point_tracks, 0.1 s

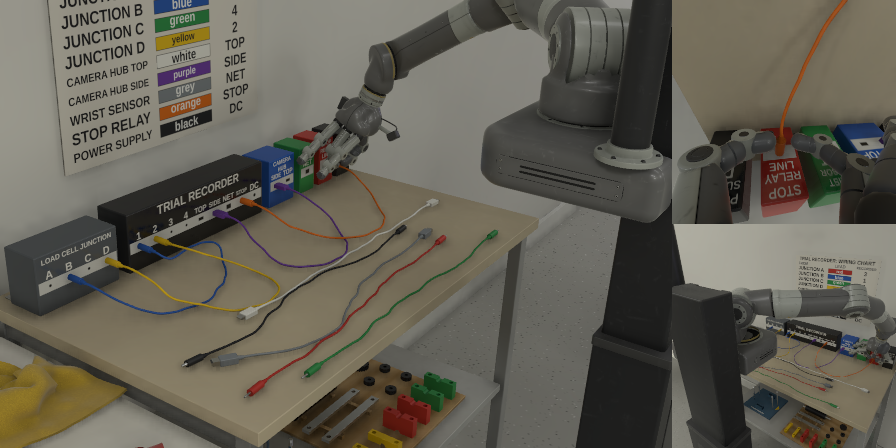R 4 -137 2106, -41 82 40, -51 16 -84, 17, tips 0 -22 157, 30 124 157, 0 19 160, -30 124 157. Base. Camera 761, 3 -92 -40
0: (358.2, 121.1, 2.058)
1: (340.8, 164.2, 2.122)
2: (332.7, 165.7, 2.091)
3: (0.000, -0.022, 0.157)
4: (0.030, 0.124, 0.157)
5: (0.000, 0.019, 0.160)
6: (-0.030, 0.124, 0.157)
base: (0.000, 0.000, 0.000)

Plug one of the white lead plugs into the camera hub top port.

0: (358.4, 121.2, 2.058)
1: (340.8, 164.2, 2.122)
2: (333.0, 165.8, 2.091)
3: (0.000, -0.021, 0.158)
5: (0.000, 0.018, 0.160)
